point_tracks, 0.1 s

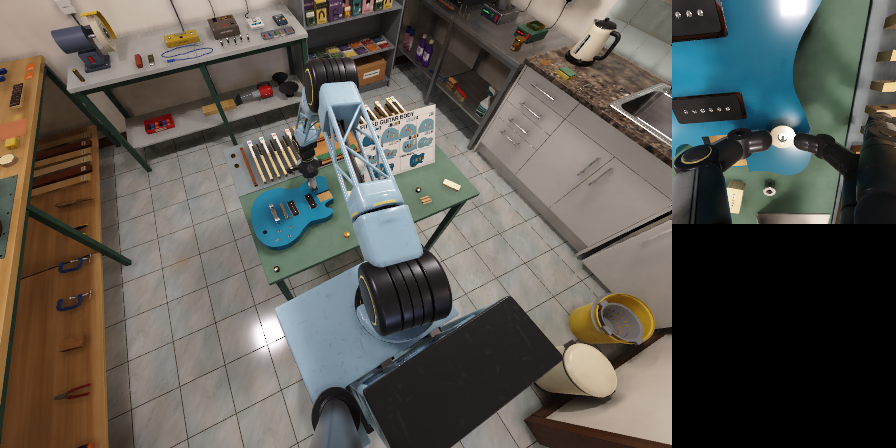R -124 -204 1336, 2 48 88, -32 -83 46, 25, tips 0 -27 158, 30 114 166, 0 22 160, -30 116 164. Camera 1118, 0 -49 -87
0: (307.6, 166.5, 1.231)
1: (311.5, 185.9, 1.325)
2: (309.0, 179.1, 1.346)
3: (0.000, -0.027, 0.158)
4: (0.030, 0.114, 0.166)
5: (0.000, 0.022, 0.160)
6: (-0.030, 0.116, 0.164)

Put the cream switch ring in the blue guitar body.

0: (307.6, 166.7, 1.232)
1: (311.4, 185.8, 1.327)
2: (309.1, 179.5, 1.347)
3: (0.000, -0.025, 0.158)
4: (0.030, 0.120, 0.161)
5: (0.000, 0.021, 0.160)
